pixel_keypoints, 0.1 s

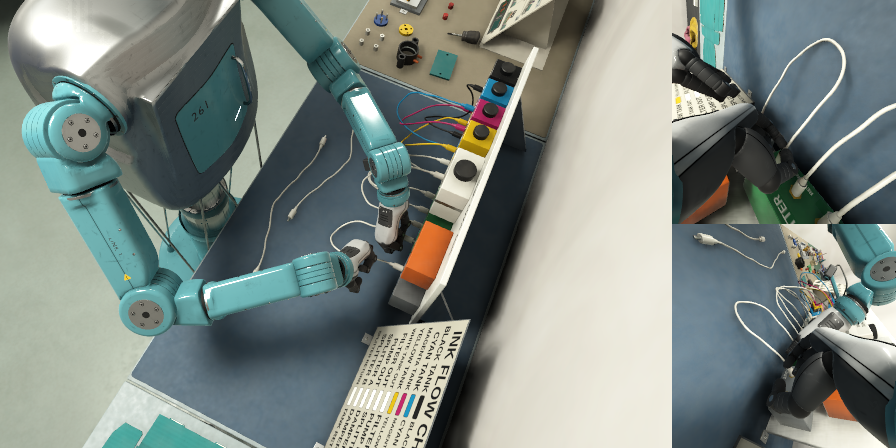R 60 109 1063, 33 56 76, 43 -81 41, 11, tips 17 29 107, 17 66 108, 6 43 74. L 153 32 1144, 53 32 78, 42 -90 8, 0, tips 19 -37 105, 19 -54 108, 7 -44 66. Base. Camera 1088, 6 -43 -90

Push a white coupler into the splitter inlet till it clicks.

R510531500525587499532566502t500499500i500500501m500500500 L546494499573512498568529498t501482489i504518487m500500497 B500500500
